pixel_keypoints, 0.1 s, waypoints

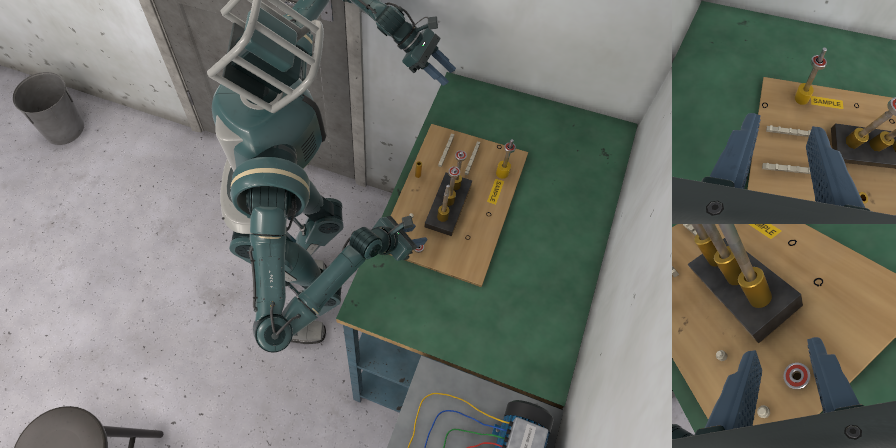R 210 28 1694, 67 -8 74, 56 71 -43, 39. L 297 -402 1738, 75 59 29, -47 79 -40, 39. Base. Camera 1601, -6 -49 -87

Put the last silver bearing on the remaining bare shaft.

R552529514573511513586534513 L577231500 B500500500
